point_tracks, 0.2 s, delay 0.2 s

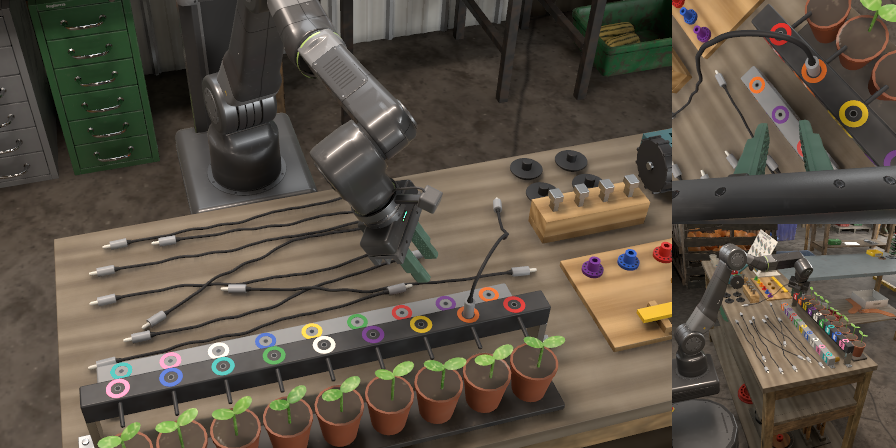R 126 56 1266, 51 61 61, -32 79 -52, 30. Base. Camera 1056, -1 -73 -68
0: (383.7, 210.1, 1.193)
1: (428.2, 247.9, 1.279)
2: (418.6, 276.7, 1.253)
base: (0.000, 0.000, 0.000)

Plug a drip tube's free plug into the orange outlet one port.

0: (410.5, 169.8, 1.265)
1: (440.1, 207.1, 1.363)
2: (419.1, 230.2, 1.349)
